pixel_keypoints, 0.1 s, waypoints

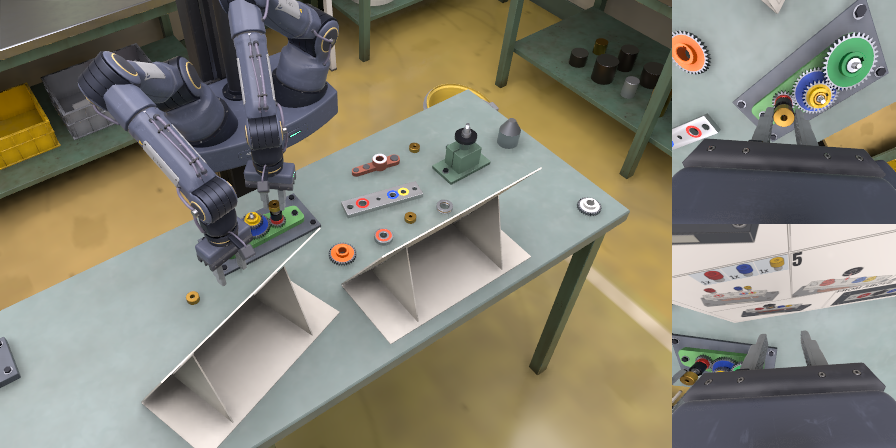R -224 102 1392, 3 66 76, -67 57 -47, 47. L -149 -49 1570, 3 66 75, -99 -9 11, 29. Base. Camera 2091, -3 -66 -75

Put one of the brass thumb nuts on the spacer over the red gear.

R386516501407555501383583500 L434417502434470501443471503 B500499500
